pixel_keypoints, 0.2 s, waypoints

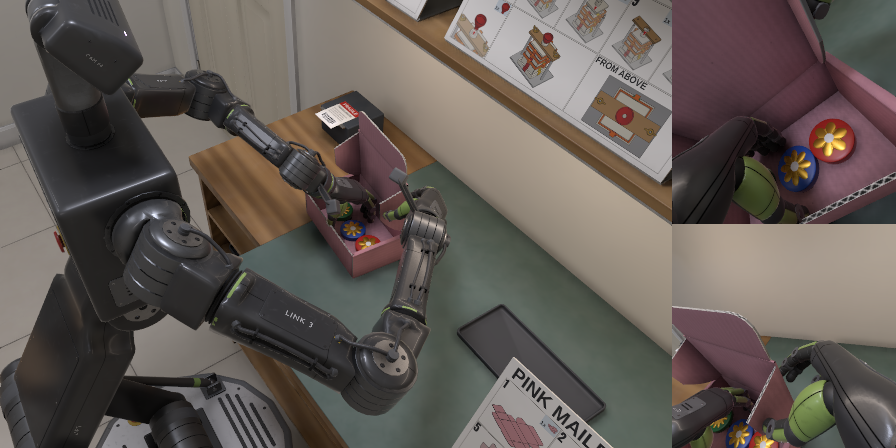R 131 -34 1355, -46 5 89, 78 -45 43, 53, tips 15 11 125, 24 79 125, 7 79 125, -10 40 66, -21 39 60. L 32 0 1501, 2 69 73, -88 35 -32, 79, tips 15 1 124, 21 -93 125, 4 -93 125, -12 -94 122, -28 -95 107. Base. Camera 1893, -1 -70 -72

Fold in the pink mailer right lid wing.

R601466501552484502577462500t503501500i500500500m500500500r500500500l501500500 L513445505496514507529494503t503492502i500500500m502495502r500501501l501500500 B500500500
